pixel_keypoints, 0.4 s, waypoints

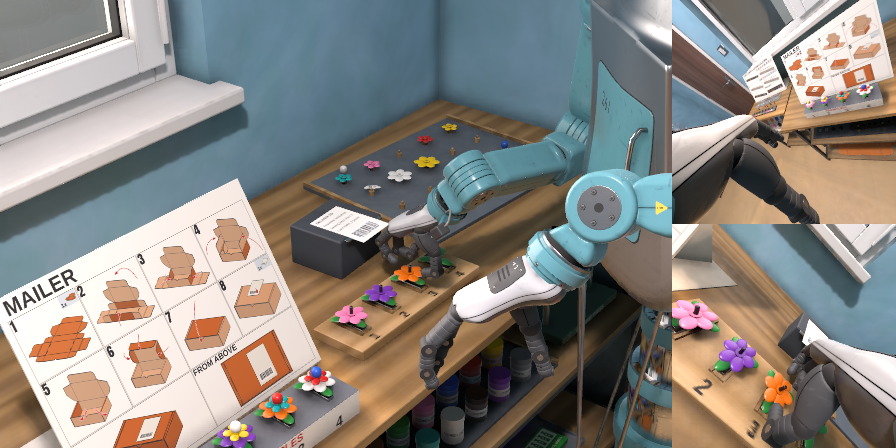R 121 79 1753, 4 87 49, -77 -29 57, 30, tips 16 16 107, 16 79 107, 6 43 73. L 157 150 1109, 4 87 48, 100 -4 -1, 96, tips 15 12 123, 21 -106 124, 4 -106 125. Base. Camera 971, -4 -87 -49

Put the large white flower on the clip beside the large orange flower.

R570411511583515511558501511t500499501i500500501m500500500 L654567499706712499594717499 B500500500
